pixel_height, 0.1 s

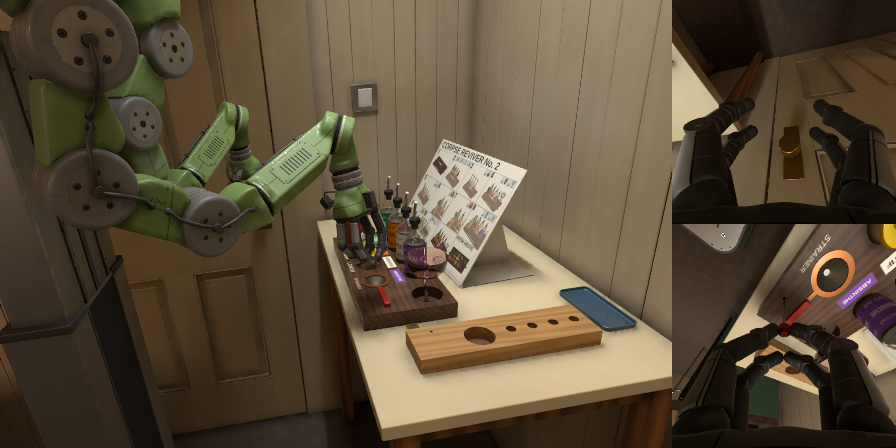R 37 388 796, 19 97 -16, 66 -1 75, 10, tips 18 -12 147, 18 14 146, -18 7 144, -18 -9 144. L -271 378 1189, 2 97 26, -100 0 8, 65, tips 18 40 147, 18 -41 147, -18 -40 147, -18 40 147. Base. Camera 529, -3 36 93, 100 7 0

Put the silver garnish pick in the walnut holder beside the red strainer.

R367257140500500500490t500504499i500494498m500500500r500500500 L251201151500500500499i500500500m500500500r500500500 B500500500
